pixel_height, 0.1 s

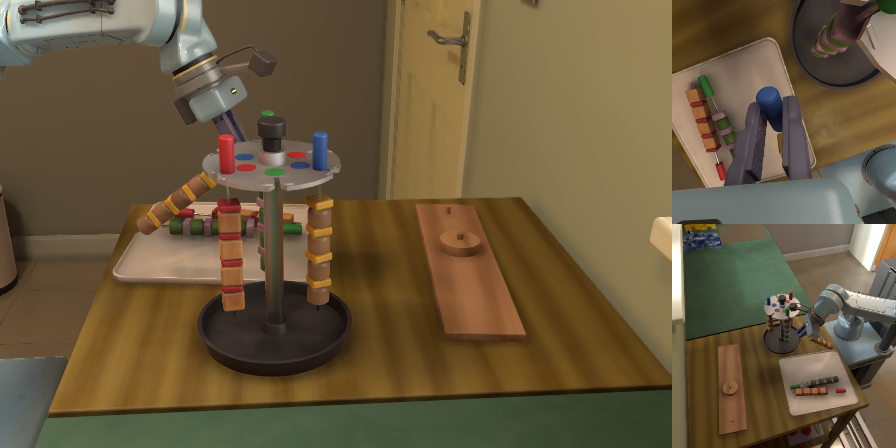R -119 310 892, 47 87 -13, -16 -7 -99, 14. Base. Camera 510, 1 42 91, 100 -2 0

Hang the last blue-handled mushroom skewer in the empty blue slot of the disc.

R221139219496504482486 B500500500
